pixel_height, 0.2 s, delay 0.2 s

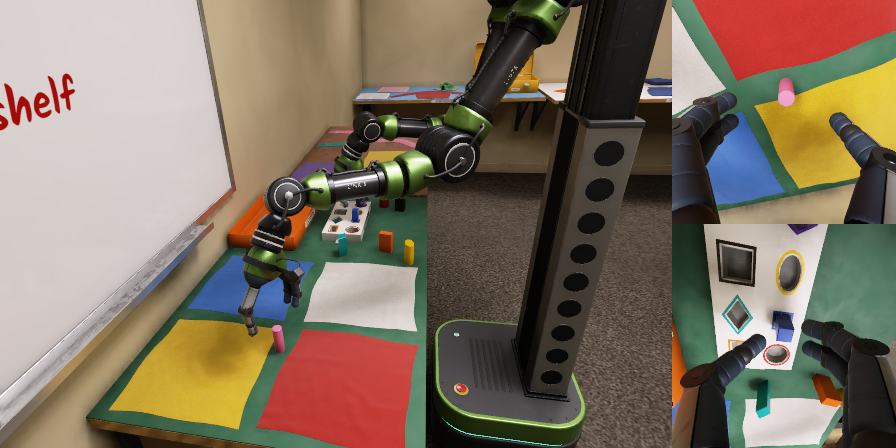R 26 523 1166, 9 100 -3, 99 -9 6, 34, tips 0 -26 145, 12 25 146, -12 25 146. L -155 521 640, 0 100 0, -60 0 -80, 90, tips 0 55 145, 12 -53 147, -12 -53 147. Base. Camera 614, -3 46 89, 100 6 0

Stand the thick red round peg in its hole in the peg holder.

R358194103501531501505t500498500i500502500m500502500 L272312094500500500501t500500500i500500499m500500499 B500500500
